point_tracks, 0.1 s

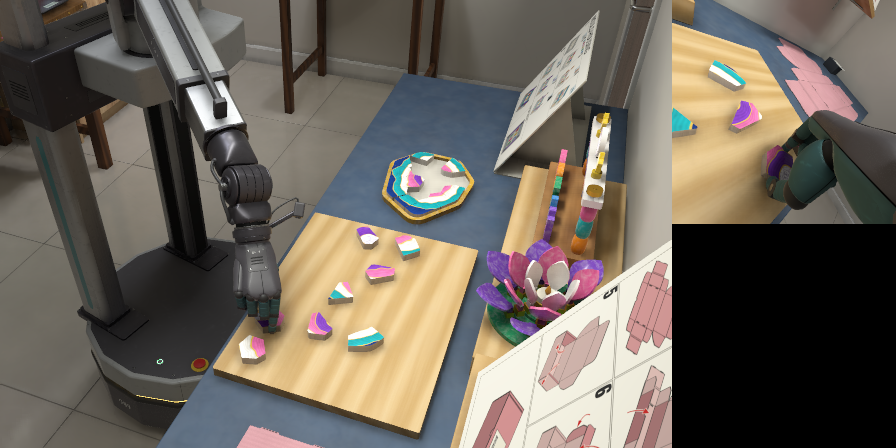R -114 158 1163, 0 79 61, 19 60 -78, 17, tips 15 22 122, 15 75 123, 7 33 79, -8 29 72, -17 31 63. Base. Camera 1682, 0 -79 -62
0: (264.8, 262.0, 1.090)
1: (268.1, 306.7, 1.178)
2: (270.5, 321.9, 1.149)
3: (0.015, 0.022, 0.122)
4: (0.015, 0.075, 0.123)
5: (0.007, 0.033, 0.079)
6: (-0.008, 0.029, 0.072)
7: (-0.017, 0.031, 0.063)
base: (0.000, 0.000, 0.000)

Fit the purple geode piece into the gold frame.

0: (264.6, 261.4, 1.089)
1: (268.4, 309.2, 1.171)
2: (269.8, 318.2, 1.154)
3: (0.016, 0.038, 0.118)
4: (0.017, 0.058, 0.120)
5: (0.007, 0.032, 0.075)
6: (-0.008, 0.028, 0.068)
7: (-0.016, 0.030, 0.060)
